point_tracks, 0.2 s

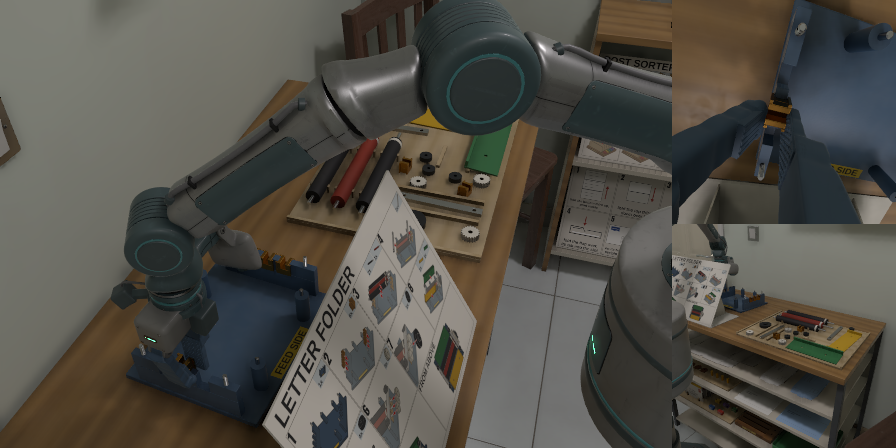R -193 188 920, 0 72 69, 42 -63 66, 18. Base. Camera 816, -3 -76 -65
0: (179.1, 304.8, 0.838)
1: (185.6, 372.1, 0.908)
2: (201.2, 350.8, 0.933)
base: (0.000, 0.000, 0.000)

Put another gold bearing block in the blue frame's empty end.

0: (179.1, 304.0, 0.842)
1: (188.5, 369.3, 0.914)
2: (200.3, 353.6, 0.933)
